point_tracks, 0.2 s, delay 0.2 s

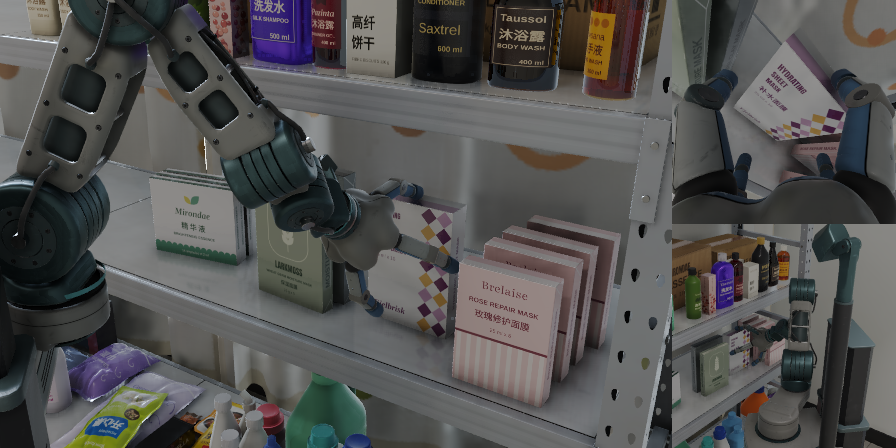R 84 37 1039, 49 28 83, 81 22 -55, 156, tips 0 -87 158, 88 0 157, 0 88 157, -88 0 157. Camera 1319, 0 -93 -38
0: (354.6, 225.4, 0.940)
1: (343.3, 234.7, 1.087)
2: (449.1, 264.1, 0.991)
3: (0.000, -0.087, 0.158)
4: (0.088, 0.000, 0.157)
5: (0.000, 0.088, 0.157)
6: (-0.088, 0.000, 0.157)

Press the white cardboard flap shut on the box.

0: (354.8, 230.4, 0.942)
1: (343.5, 239.1, 1.090)
2: (449.0, 268.8, 0.994)
3: (0.000, -0.088, 0.157)
4: (0.087, 0.000, 0.157)
5: (0.000, 0.087, 0.157)
